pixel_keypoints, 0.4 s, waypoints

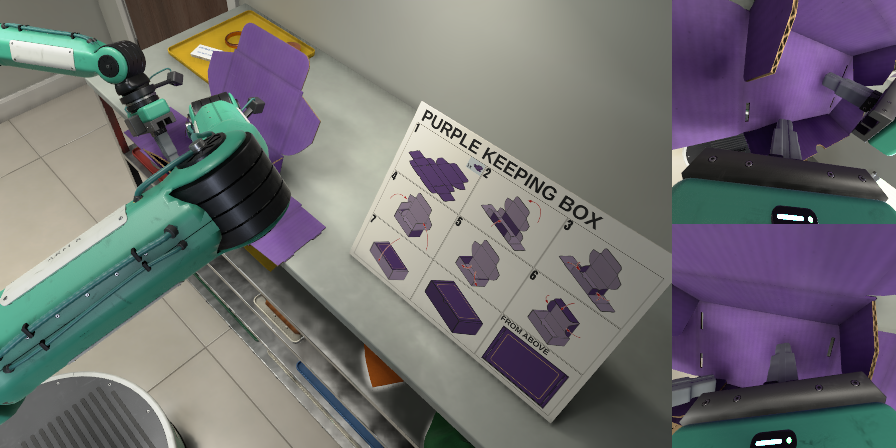R -200 -92 1077, -2 39 92, 90 40 -15, 0. L -320 -123 1078, 39 85 34, 59 6 -81, 0. Base. Camera 802, 0 -62 -78

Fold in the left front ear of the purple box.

R390389509396432508405437508 L323296466351384486348381485 B500500500
